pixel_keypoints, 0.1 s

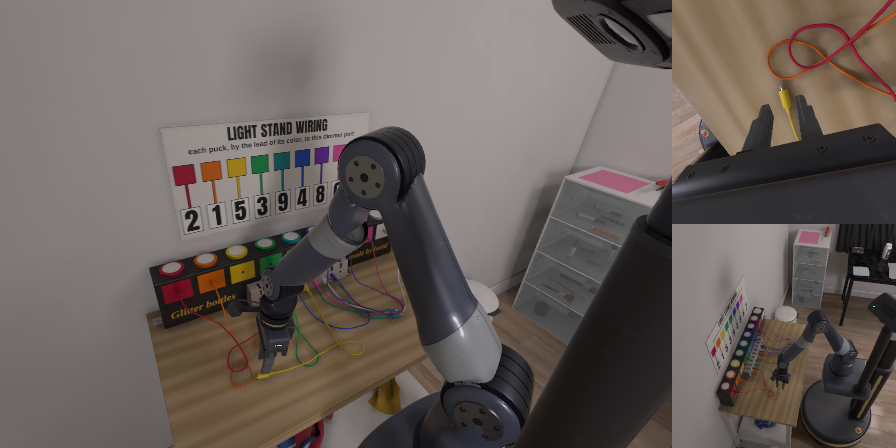R -161 311 778, -25 88 41, -35 -47 81, 30. Base. Camera 712, 5 -87 -49

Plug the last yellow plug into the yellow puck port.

R438644503
